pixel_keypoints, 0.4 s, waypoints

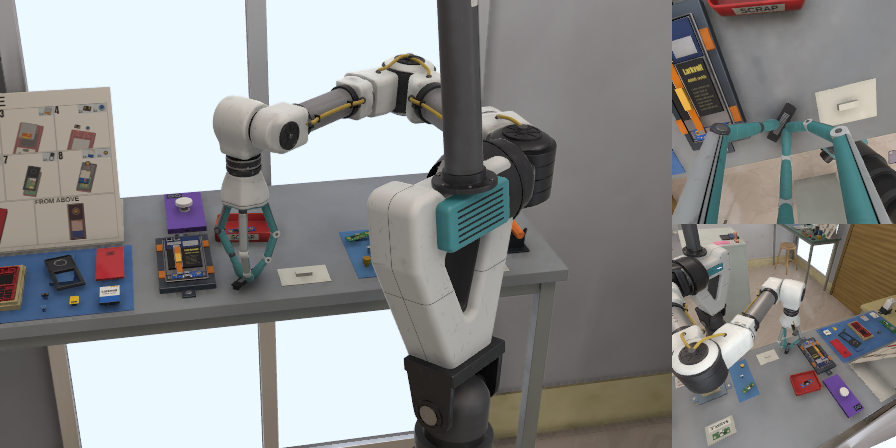R -157 90 1724, -1 89 46, 84 25 -47, 6, tips 0 -15 199, 7 5 198, -2 5 199. Base. Camera 901, 0 -89 -46

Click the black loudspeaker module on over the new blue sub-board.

R403461491403549491411555491t500514495i488491494m513488493 B500500500
